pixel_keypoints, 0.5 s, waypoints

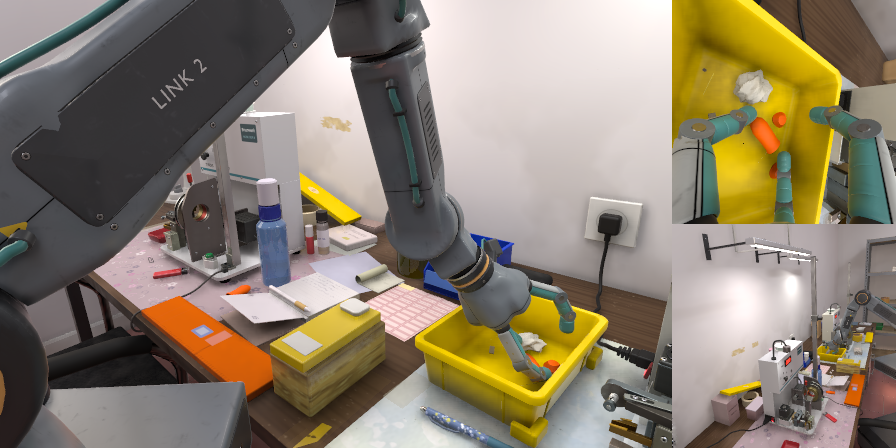R 282 166 592, 69 67 28, 43 -7 -90, 69, tips 0 -43 147, 35 20 146, -37 21 146. Camera 406, -5 -95 -32

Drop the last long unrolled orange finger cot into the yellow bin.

R638552486668630482716641493t500505500i498498500m504497500
